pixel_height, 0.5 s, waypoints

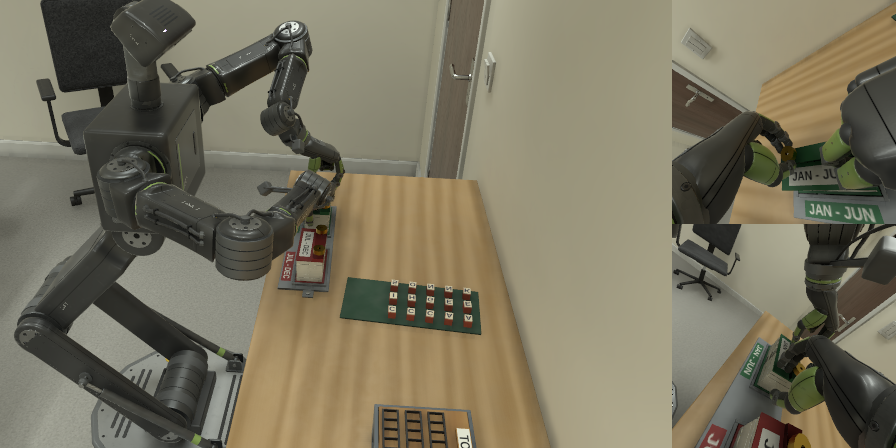R -32 804 1265, 2 96 29, 6 -29 96, 34, tips 15 22 125, 24 71 125, 6 71 125, -10 41 65, -21 39 60. L 2 790 1377, 6 100 3, -95 7 -31, 17, tips 15 -31 124, 24 -63 125, 6 -62 124, -10 -40 63, -21 -39 56. Base. Camera 880, 2 55 84, 100 -3 0

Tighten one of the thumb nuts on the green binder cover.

R310215068498500501499t500500500i500500500m500498501r500500500l500500500 L326184089499572501483t502470488i497518494m500511495r500500496l500499496 B500500500
